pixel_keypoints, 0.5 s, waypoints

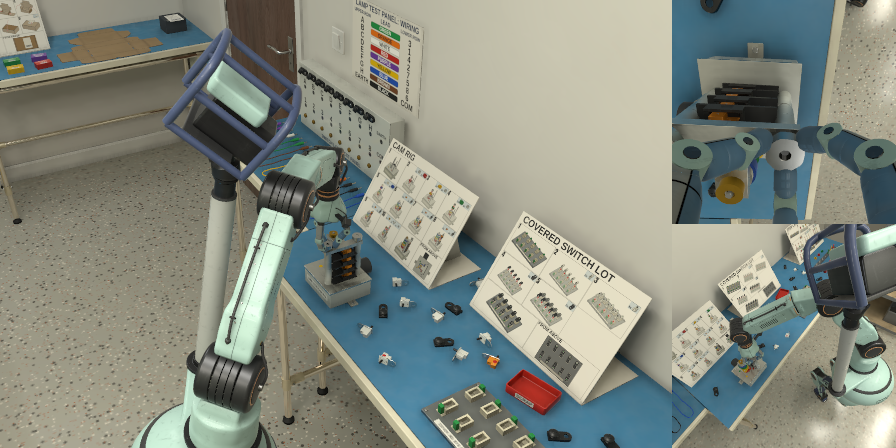R -21 53 1904, 0 83 55, -100 2 -4, 21, tips 0 -18 146, 17 9 146, -16 10 146. Base. Camera 1284, -1 -83 -55

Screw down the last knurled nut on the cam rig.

R491471500494531494489524505t500515492i480490489m518488489 B500500500
